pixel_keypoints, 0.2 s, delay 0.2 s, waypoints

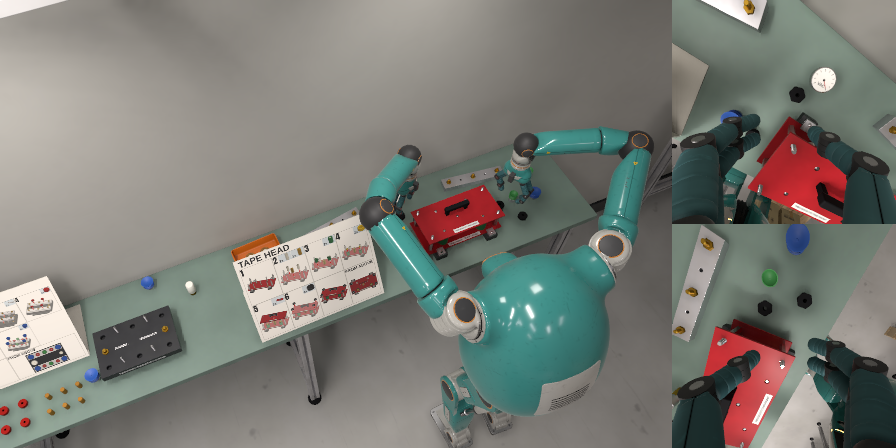R 569 -102 1981, 5 55 83, 75 53 -40, 52, tips 0 -35 145, 12 34 147, -12 34 146. L 223 -70 2001, 3 55 83, 60 -68 43, 52, tips 0 35 146, 12 -34 147, -12 -34 146. Base. Camera 2639, -4 -55 -83

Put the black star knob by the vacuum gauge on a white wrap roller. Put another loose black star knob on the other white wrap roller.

R697433532677460529701472533t500500500i500500500m500501500 L568439532575463528554477534t500500500i500500500m500499500 B500500500
